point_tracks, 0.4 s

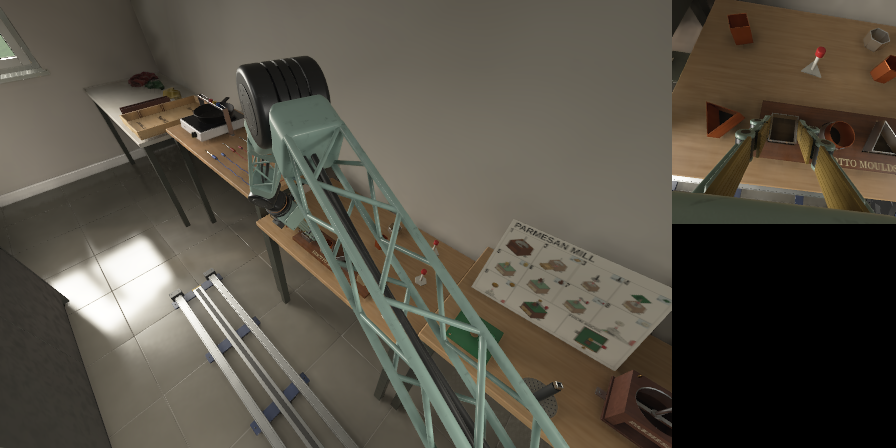R -114 33 1168, 33 40 85, 71 49 -50, 51. Base. Head 14 45. Camera 889, 0 -71 -70
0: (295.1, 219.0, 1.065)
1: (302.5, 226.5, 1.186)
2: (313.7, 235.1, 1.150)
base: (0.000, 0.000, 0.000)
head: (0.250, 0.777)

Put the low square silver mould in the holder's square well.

0: (295.1, 219.0, 1.065)
1: (301.2, 225.5, 1.190)
2: (315.1, 236.2, 1.146)
